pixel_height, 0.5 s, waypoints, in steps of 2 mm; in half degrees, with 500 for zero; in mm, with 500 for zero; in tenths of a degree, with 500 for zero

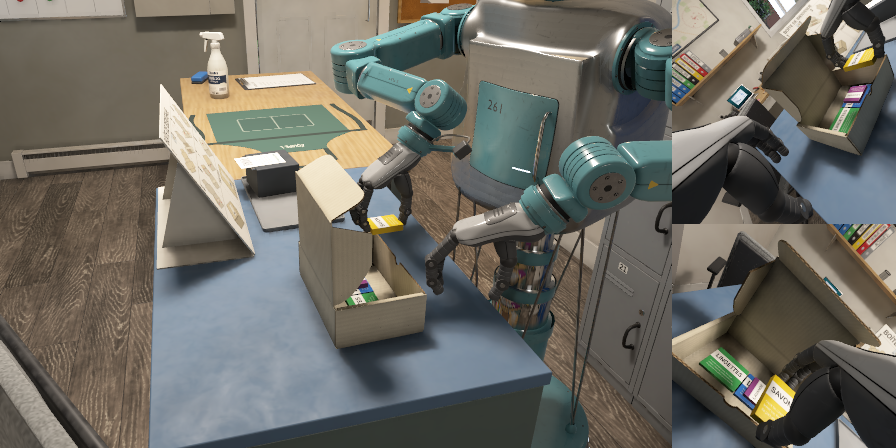R 81 449 901, 0 100 0, -96 1 -29, 53, tips 15 10 125, 21 77 125, 4 78 126. L 178 427 659, -13 99 2, 98 13 -13, 61, tips 15 -9 124, 21 -85 125, 4 -85 125. Base. Camera 1430, 0 45 89, 100 0 0

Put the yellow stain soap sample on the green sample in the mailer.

R384253481500500501485t501520498i500488498m500493499 L466285501499499500499t500500500i500500500m500500500 B500500500
